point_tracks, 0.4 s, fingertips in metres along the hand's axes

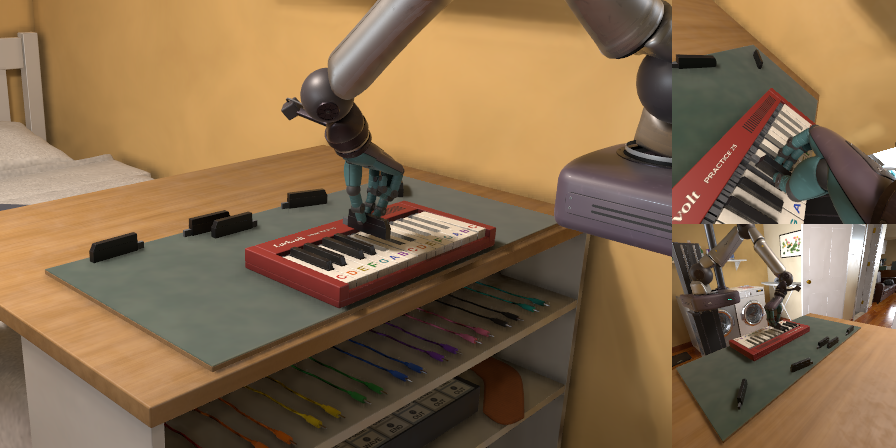R 49 -16 1309, -3 94 33, 68 -22 70, 6, tips 15 36 124, 24 58 125, 6 57 125, -10 43 56, -22 42 51. Base. Camera 496, 3 -95 -32
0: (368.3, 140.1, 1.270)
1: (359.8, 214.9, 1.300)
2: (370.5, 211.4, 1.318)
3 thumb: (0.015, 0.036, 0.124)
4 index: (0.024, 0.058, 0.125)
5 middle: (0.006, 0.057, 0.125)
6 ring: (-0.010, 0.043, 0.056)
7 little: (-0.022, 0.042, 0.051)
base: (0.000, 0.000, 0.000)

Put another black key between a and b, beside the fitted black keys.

0: (368.2, 148.7, 1.274)
1: (360.7, 222.6, 1.306)
2: (369.0, 220.0, 1.320)
3 thumb: (0.015, 0.048, 0.120)
4 index: (0.023, 0.052, 0.123)
5 middle: (0.006, 0.051, 0.123)
6 ring: (-0.011, 0.042, 0.056)
